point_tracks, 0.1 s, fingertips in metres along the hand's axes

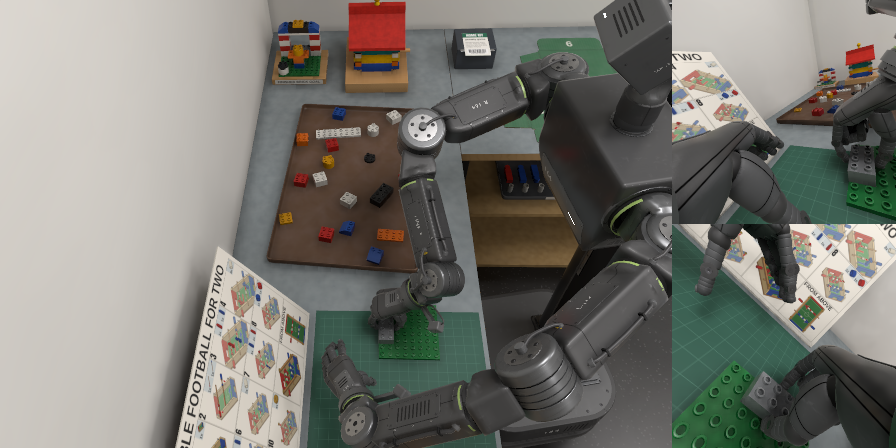R 106 218 1175, 3 60 80, -100 -3 6, 19, tips 14 17 104, 14 59 105, 5 38 52, -9 36 47, -18 35 43. L 38 275 1084, 24 5 97, 68 71 -21, 81, tips 13 10 103, 18 -89 104, 3 -90 105, -11 -90 102, -24 -88 86. Base. Camera 1093, -5 -61 -79
0: (387.0, 297.1, 1.079)
1: (393.8, 325.2, 1.174)
2: (375.6, 324.5, 1.176)
3 thumb: (0.014, 0.017, 0.104)
4 index: (0.014, 0.059, 0.105)
5 middle: (0.005, 0.038, 0.052)
6 ring: (-0.009, 0.036, 0.047)
7 little: (-0.018, 0.035, 0.043)
10: (340.4, 375.2, 0.968)
11: (372.0, 381.6, 1.074)
12: (337.2, 342.9, 1.095)
13 thumb: (0.013, 0.010, 0.103)
14 index: (0.018, -0.089, 0.104)
15 middle: (0.003, -0.090, 0.105)
16 ring: (-0.011, -0.090, 0.102)
17 little: (-0.024, -0.088, 0.086)
base: (0.000, 0.000, 0.000)

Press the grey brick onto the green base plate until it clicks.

0: (385.8, 285.2, 1.074)
1: (393.0, 313.9, 1.169)
2: (374.0, 314.1, 1.171)
3 thumb: (0.014, 0.016, 0.105)
4 index: (0.014, 0.061, 0.105)
5 middle: (0.005, 0.038, 0.053)
10: (340.7, 374.8, 0.967)
11: (372.2, 381.4, 1.073)
12: (337.4, 342.7, 1.094)
